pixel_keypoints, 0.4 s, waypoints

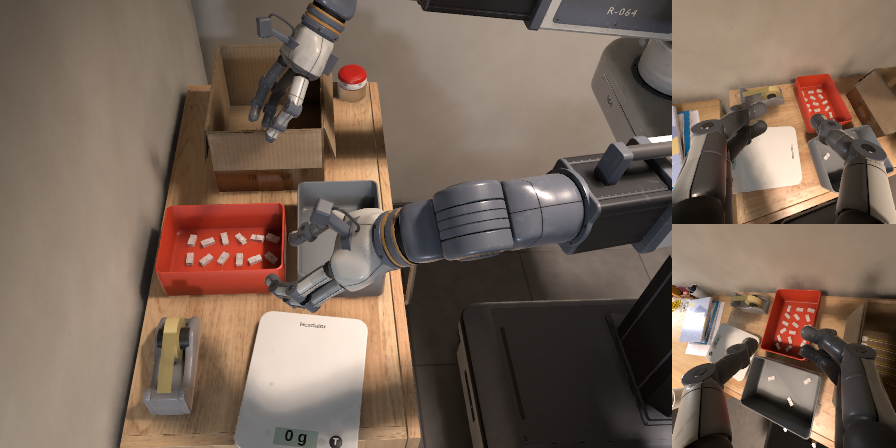R -102 -152 901, -52 80 29, -33 -50 80, 47, tips 0 -38 146, 12 26 147, -12 26 147. L -54 48 719, -74 21 65, 24 -81 54, 48, tips 0 39 146, 12 -27 147, -12 -27 147. Camera 849, 0 -63 -77

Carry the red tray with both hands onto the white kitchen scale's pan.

R447291525415400558412381533t500520496i500488497m500488497 L456481608411515595404555617t500480496i500513497m500513497
